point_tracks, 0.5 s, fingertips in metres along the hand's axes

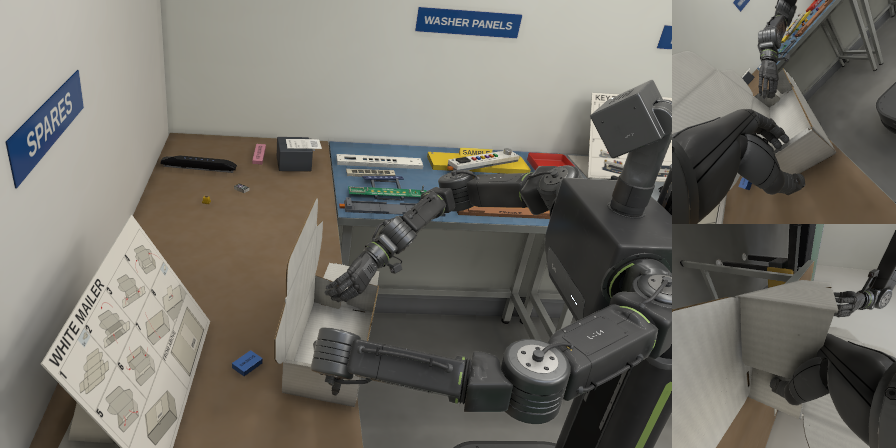R -5 159 1422, -85 42 31, -6 51 -86, 1, tips 17 34 102, 19 49 104, 7 47 103, -10 64 102, -23 66 91. L 0 281 1131, -9 79 61, -4 61 -80, 44, tips 13 -11 104, 18 -68 106, 3 -67 104, -11 -68 102, -23 -71 91. Base. Camera 1709, 8 -86 -51
0: (378.4, 271.2, 1.384)
1: (333.3, 289.1, 1.431)
2: (332.7, 294.6, 1.413)
3 thumb: (0.017, 0.034, 0.102)
4 index: (0.019, 0.049, 0.104)
5 middle: (0.007, 0.047, 0.103)
6 ring: (-0.010, 0.064, 0.102)
7 little: (-0.023, 0.066, 0.091)
10: (341.5, 331.1, 1.059)
11: (334.4, 390.1, 1.106)
12: (335.8, 362.1, 1.157)
13 thumb: (0.013, -0.011, 0.104)
14 index: (0.018, -0.068, 0.106)
15 middle: (0.003, -0.067, 0.104)
16 ring: (-0.011, -0.068, 0.102)
17 little: (-0.023, -0.071, 0.091)
base: (0.000, 0.000, 0.000)

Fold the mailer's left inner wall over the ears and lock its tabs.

0: (377.1, 254.9, 1.351)
1: (341.0, 274.8, 1.432)
2: (335.3, 288.9, 1.380)
3 thumb: (0.014, 0.011, 0.104)
4 index: (0.020, 0.069, 0.106)
5 middle: (0.005, 0.067, 0.105)
6 ring: (-0.011, 0.083, 0.102)
7 little: (-0.022, 0.079, 0.090)
10: (340.2, 334.2, 1.065)
11: (334.1, 394.5, 1.108)
12: (335.4, 366.1, 1.162)
13 thumb: (0.013, -0.011, 0.105)
15 middle: (0.002, -0.070, 0.110)
base: (0.000, 0.000, -0.001)
